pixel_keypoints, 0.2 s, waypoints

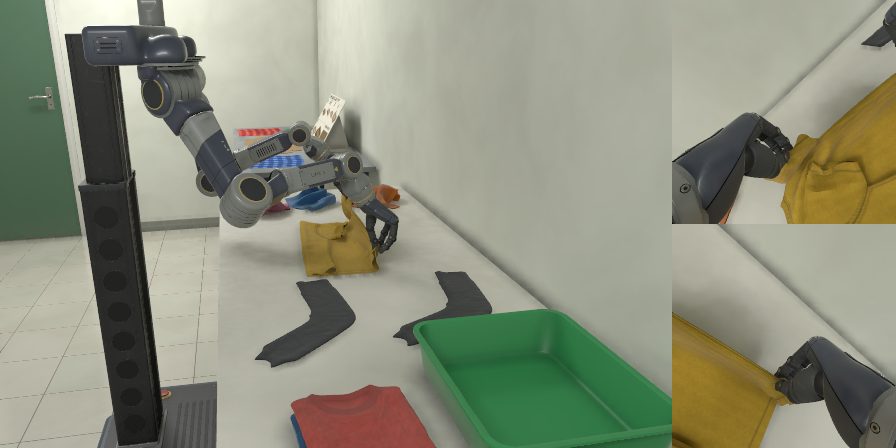R 110 57 1495, -9 95 28, 98 3 21, 0, tips 13 40 124, 22 49 125, 4 51 126, -13 47 121, -28 49 109. L 34 -83 1742, 13 94 32, -99 14 0, 0, tips 14 -50 120, 22 -57 126, 3 -58 127, -13 -49 122, -28 -51 109. Base. Camera 1377, -1 -95 -31

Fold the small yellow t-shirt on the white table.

R538463496532530498540530497t508543475i496476486m501487492r500500500l500500500 L498404499501462500508460500t507471482i497524488m502515493r500500500l500500500 B500500500
